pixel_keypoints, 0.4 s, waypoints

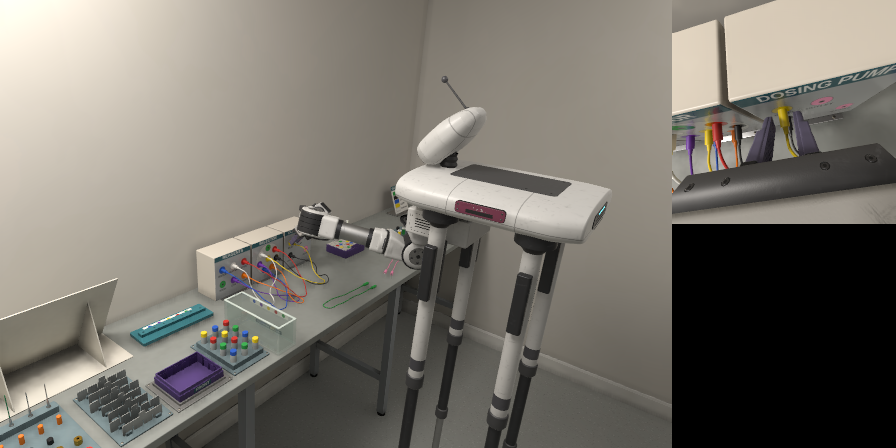R -182 75 2122, -55 56 62, 62 -24 75, 26. Base. Camera 966, 6 -93 -35

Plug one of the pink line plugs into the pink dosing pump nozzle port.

R485490496469522486476516493
